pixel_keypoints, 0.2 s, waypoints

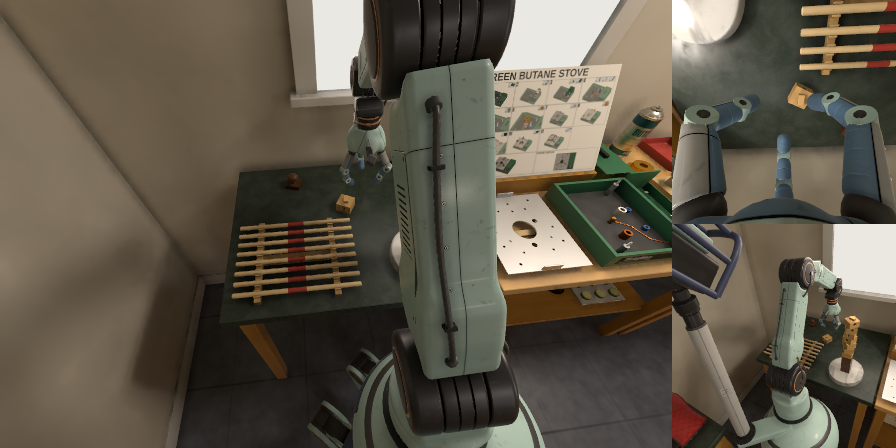R 71 -130 763, 1 64 77, -90 -33 29, 61, tips 0 -39 146, 33 19 147, -33 19 146. Base. Head -52 51. Camera 682, 0 -63 -78

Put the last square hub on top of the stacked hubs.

R520386567530445564506434557t500500500i500500500m500500500 B500500500
